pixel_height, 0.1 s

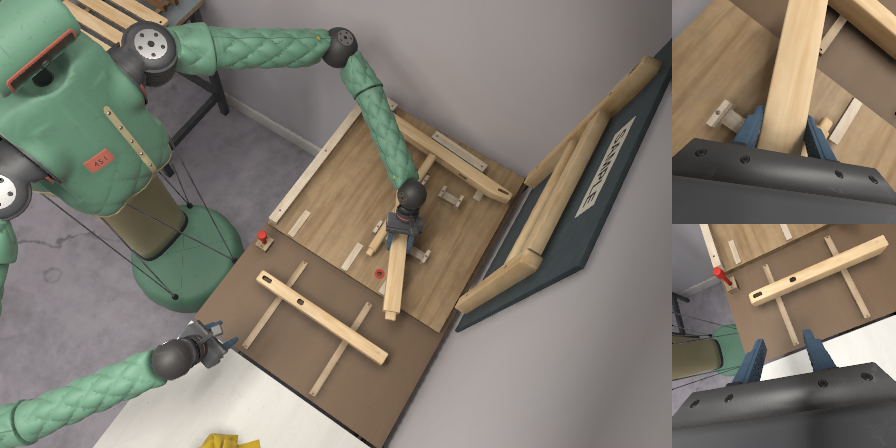R -245 1248 178, 37 84 40, 73 0 -68, 52. L 260 1417 481, -8 85 -52, -99 0 15, 52. Base. Camera 1525, 4 93 37, 100 -4 0

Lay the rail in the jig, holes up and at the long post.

R225332278500500500500 L409238105500515500490 B500500500
